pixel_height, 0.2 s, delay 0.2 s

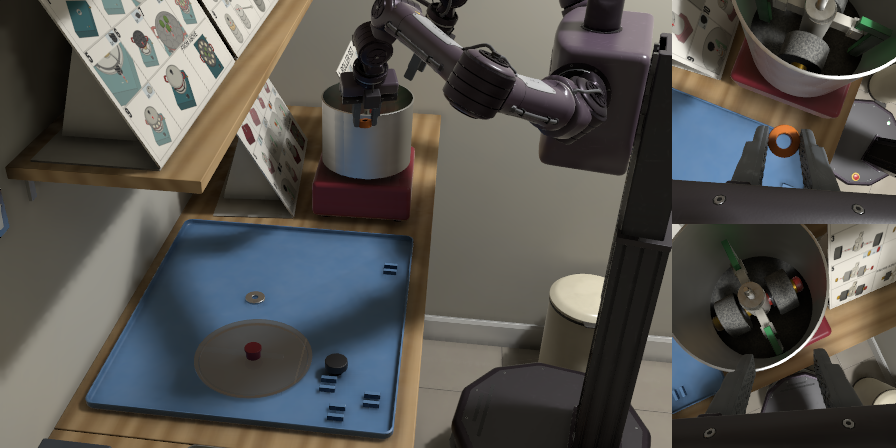R 182 671 1748, -33 93 17, 47 0 88, 52. L 65 716 1578, -4 92 38, 99 -2 16, 27. Base. Camera 1008, 0 52 85, 100 -1 0

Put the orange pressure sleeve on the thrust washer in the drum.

R415069338 L383089330508536498473 B500500500
